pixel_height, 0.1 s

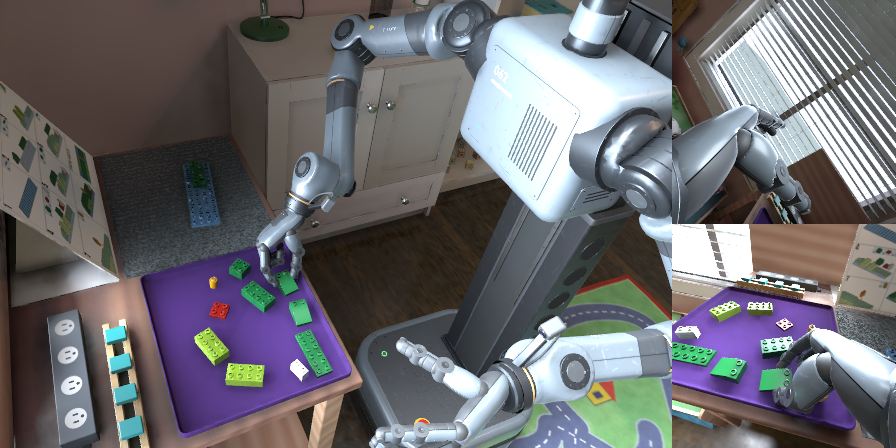R -20 826 685, 24 88 -41, -94 11 -32, 12, tips 14 27 123, 25 67 124, 6 44 70, -13 40 62. L 130 553 296, -96 -2 27, 27 -8 96, 96, tips 17 13 122, 29 -106 123, 6 -107 125, -18 -107 121. Base. Camera 849, 7 70 71, 99 -10 0

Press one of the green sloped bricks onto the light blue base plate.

R283275023500500500488t507528490i498471488m500500497r500500497 L396390296 B500500500
